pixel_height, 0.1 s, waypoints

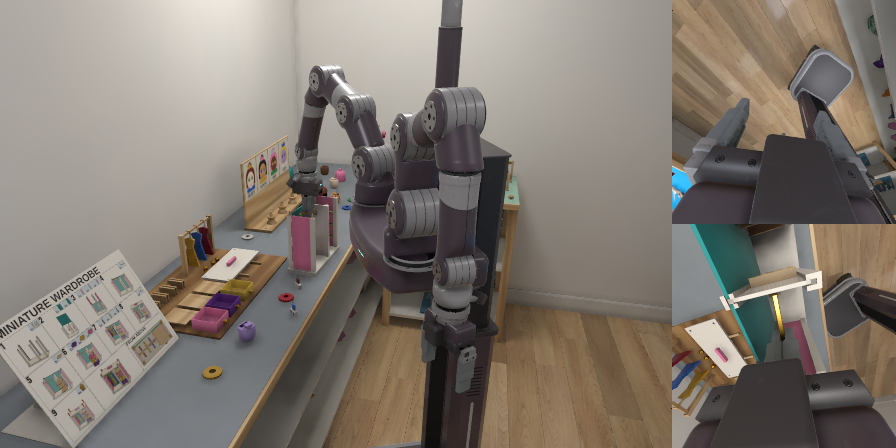R -101 660 1716, 0 100 1, 92 0 -39, 5. L 210 661 851, 0 100 0, -48 -1 88, 94. Base. Camera 867, 0 38 93, 100 1 0

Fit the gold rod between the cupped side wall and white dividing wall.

R307212206500501500495 L444369206500500500500 B500500500
